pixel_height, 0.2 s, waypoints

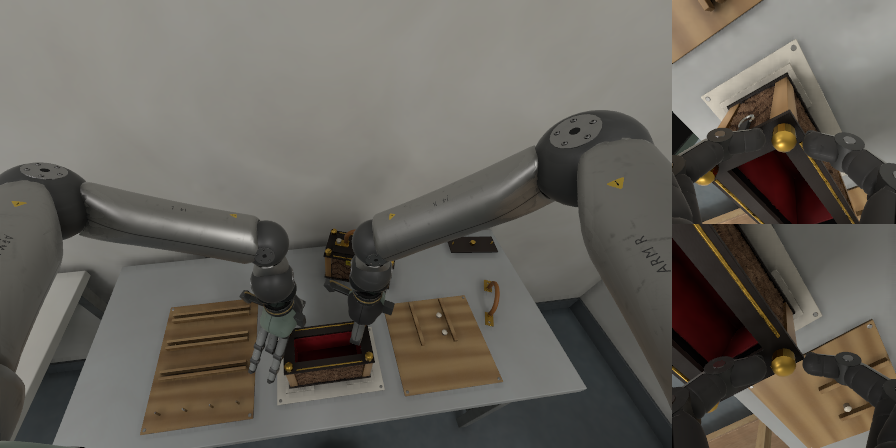R 64 703 307, 0 100 0, 36 0 93, 25, tips 0 -22 128, 23 102 129, 0 21 130, -23 103 129. L -111 703 285, 0 100 0, 45 0 89, 26, tips 0 23 129, 23 -102 129, 0 -21 131, -23 -100 131. Base. Camera 828, 0 75 66, 100 0 0

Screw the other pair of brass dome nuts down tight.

R362323126500501500492t500504500i500500500m500495500r500499501 L287332125500501500491t500495500i500500500m500505500r500498498 B500500500
